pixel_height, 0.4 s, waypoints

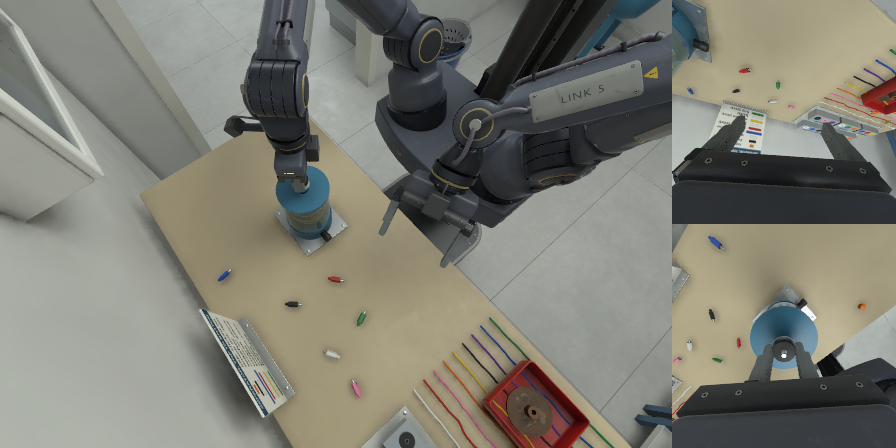R -87 539 331, 0 100 0, 1 0 100, 30. L 126 541 192, -33 77 -55, 86 1 -51, 110. Base. Camera 746, -3 92 39, 100 3 0

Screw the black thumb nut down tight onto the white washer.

R299177207500603500470 L413243206 B500500500
